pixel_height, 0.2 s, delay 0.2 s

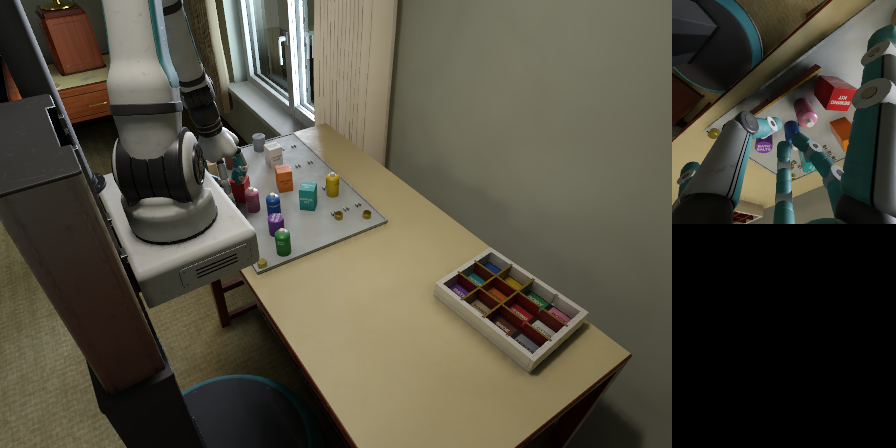R -271 654 958, 14 99 8, 84 -16 51, 20, tips 0 -18 146, 113 -36 129, 10 15 146, -11 15 146, -113 -37 129. Base. Camera 799, 0 64 77, 100 0 0

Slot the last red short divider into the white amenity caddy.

R231192104500500500501t500500500i500500500m500500500r500500500l499499499 B500500500
